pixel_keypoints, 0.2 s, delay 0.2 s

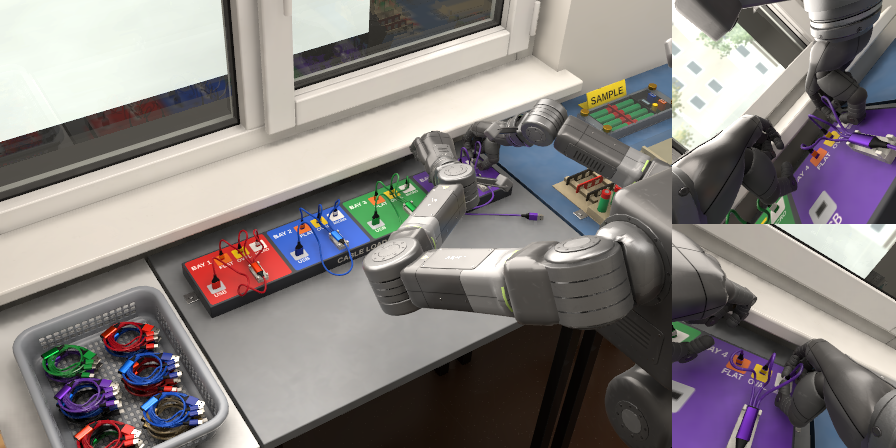R 289 -128 1851, -26 70 66, -43 -70 57, 0, tips 17 38 104, 19 56 108, 7 45 63, -10 43 56, -21 42 51. L 191 -126 1789, -21 21 95, 3 98 -21, 11, tips 18 -29 107, 18 -65 108, 6 -43 74, -10 -40 67, -22 -39 59. Base. Camera 1160, 0 -75 -67

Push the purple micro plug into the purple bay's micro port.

R673320494654392493647380495t500495501i499507500m500498505r500498504l500499503 L611381499592420499591394500t500500500i500500500m500500500r500500501l501500501 B500500500
